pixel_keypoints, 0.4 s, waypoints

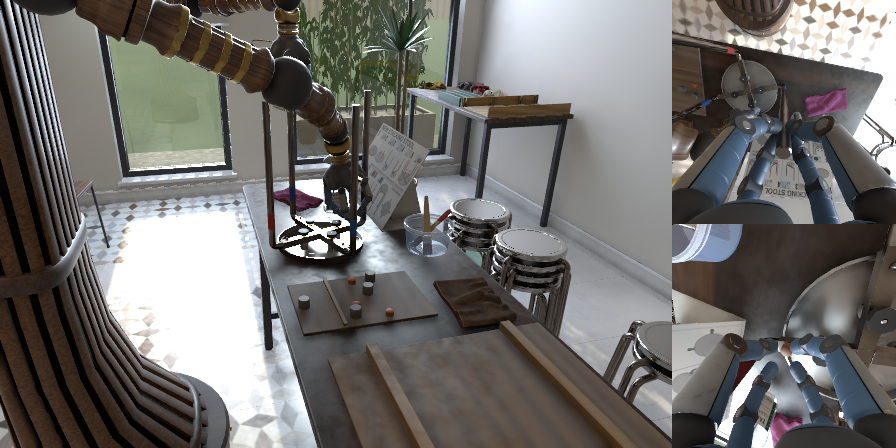R 48 -38 1578, 19 84 52, -97 6 25, 32, tips 0 -26 179, 26 0 178, 0 25 178, -26 0 179. L -140 -379 1506, -1 92 40, -94 -15 30, 14, tips 0 16 179, 17 0 179, 1 -17 180, -17 0 179. Base. Camera 685, 1 -92 -40

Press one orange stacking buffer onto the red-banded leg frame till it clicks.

R507431500520480501508481499t500509500i493500500m500494500r508500500 L452250500450311499456313502t498488493i487500493m498518490r517501491 B500500500
